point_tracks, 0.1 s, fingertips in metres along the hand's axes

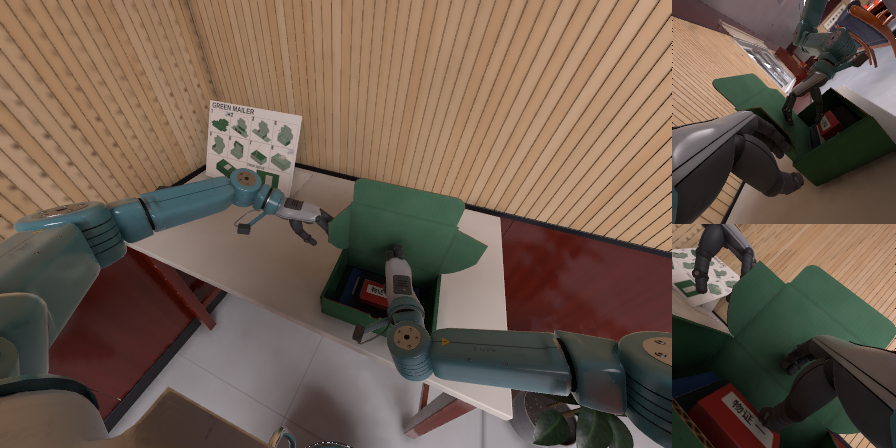R 131 117 596, 8 10 99, 10 -99 9, 64, tips 15 8 124, 21 88 125, 4 86 125. L -36 39 622, 41 69 60, -90 22 37, 34, tips 15 -22 124, 21 -71 125, 4 -72 125. Base. Head 22 44. Camera 1363, 0 -72 -69
0: (397.2, 276.8, 0.477)
1: (387.3, 288.4, 0.592)
2: (389.9, 253.7, 0.600)
3 thumb: (0.015, 0.008, 0.124)
4 index: (0.021, 0.088, 0.125)
5 middle: (0.004, 0.086, 0.125)
10: (296.9, 203.9, 0.551)
11: (311.6, 240.4, 0.632)
12: (330.4, 236.2, 0.612)
13 thumb: (0.015, -0.022, 0.124)
14 index: (0.021, -0.071, 0.125)
15 middle: (0.004, -0.072, 0.125)
base: (0.000, 0.000, 0.000)
head: (0.377, 0.766)

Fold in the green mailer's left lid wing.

0: (396.7, 279.6, 0.484)
1: (386.9, 295.8, 0.597)
2: (390.0, 252.1, 0.608)
3 thumb: (0.015, -0.013, 0.121)
5 middle: (0.004, 0.089, 0.126)
10: (304.9, 212.5, 0.529)
11: (318.4, 245.8, 0.619)
12: (338.0, 243.3, 0.597)
14 index: (0.021, -0.070, 0.125)
15 middle: (0.005, -0.071, 0.125)
head: (0.375, 0.766)
